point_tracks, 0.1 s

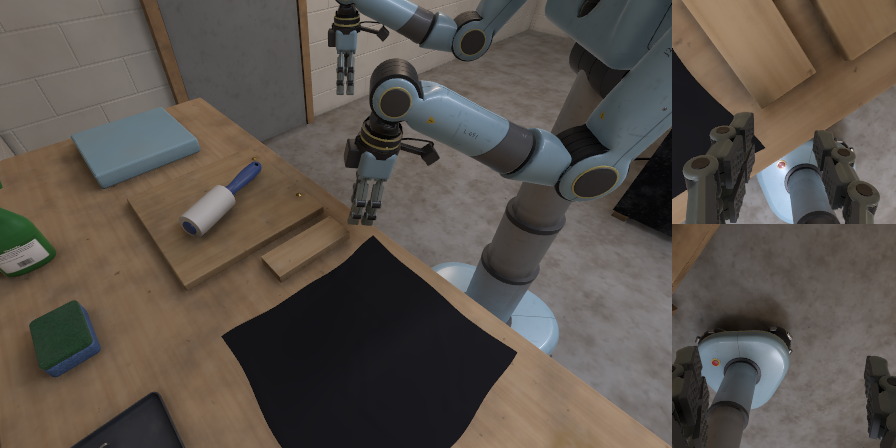R 29 -385 960, 2 71 70, 8 -70 71, 104. L 42 -28 642, -17 68 71, -8 -73 68, 46. Camera 1388, -2 -71 -70
0: (345.8, 36.9, 0.876)
1: (344.3, 93.8, 0.916)
2: (346.7, 75.3, 1.004)
10: (373.6, 154.9, 0.557)
11: (355.3, 196.0, 0.664)
12: (359.6, 220.8, 0.620)

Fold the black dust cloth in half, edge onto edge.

0: (345.8, 36.9, 0.876)
1: (344.3, 93.8, 0.916)
2: (346.7, 75.2, 1.004)
10: (387.2, 160.1, 0.554)
11: (365.7, 201.8, 0.660)
12: (380.0, 226.7, 0.617)
